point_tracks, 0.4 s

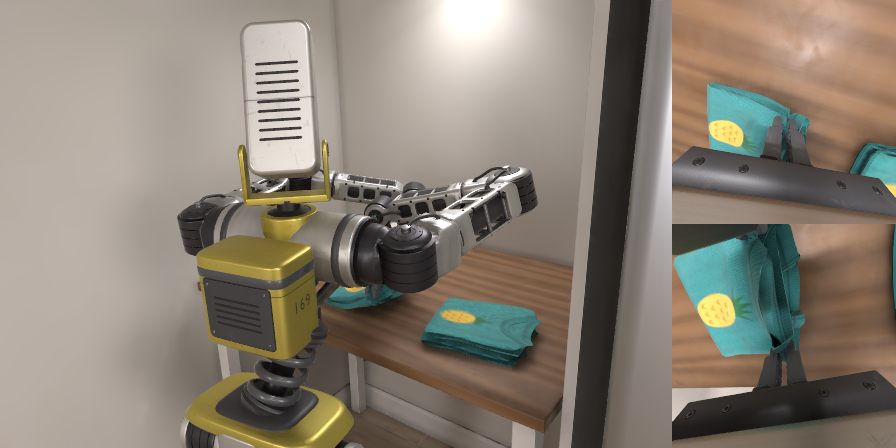R 87 160 1291, -6 90 43, 75 33 -57, 8. L 174 124 1386, -7 91 41, 76 32 -57, 8. Base. Camera 1424, -6 -95 -31
0: (376.1, 245.9, 1.240)
1: (366.8, 287.9, 1.299)
2: (376.1, 292.5, 1.283)
10: (408.5, 229.0, 1.336)
11: (407.2, 273.2, 1.378)
12: (398.3, 269.3, 1.394)
base: (0.000, 0.000, 0.000)

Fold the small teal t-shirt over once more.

0: (376.8, 236.1, 1.229)
1: (367.9, 279.2, 1.288)
2: (376.2, 283.2, 1.274)
10: (409.5, 219.7, 1.327)
11: (408.2, 264.5, 1.369)
12: (399.3, 260.7, 1.385)
